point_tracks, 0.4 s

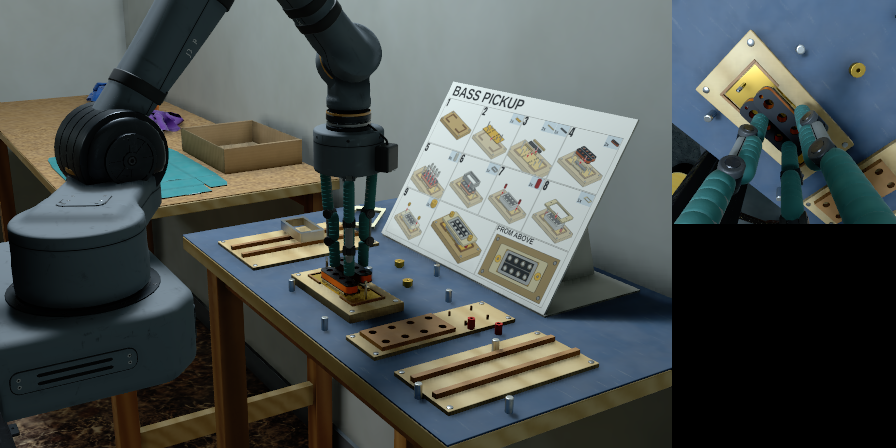R 19 53 1257, 1 95 31, 87 -16 47, 32. Base. Camera 493, -1 -95 -31
0: (347.8, 180.5, 1.220)
1: (332.5, 262.4, 1.244)
2: (363.2, 256.0, 1.269)
base: (0.000, 0.000, 0.000)

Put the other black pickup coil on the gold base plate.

0: (346.9, 184.8, 1.221)
1: (332.8, 266.3, 1.247)
2: (361.5, 260.2, 1.270)
